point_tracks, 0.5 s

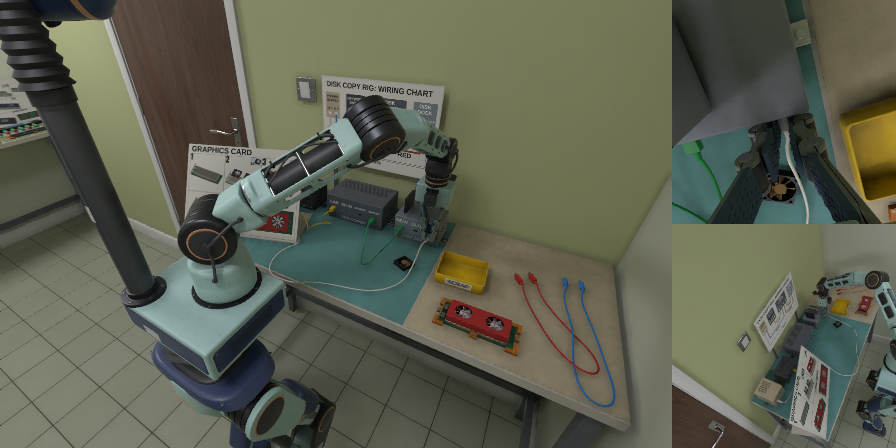R 289 32 1051, 4 82 57, 86 26 -44, 10. Base. Camera 1527, -2 -83 -56
0: (432.6, 200.0, 0.983)
1: (423.1, 231.9, 1.058)
2: (432.5, 234.6, 1.045)
base: (0.000, 0.000, 0.000)

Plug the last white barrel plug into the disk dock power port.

0: (433.1, 199.5, 0.983)
1: (421.5, 230.9, 1.061)
2: (435.1, 234.8, 1.042)
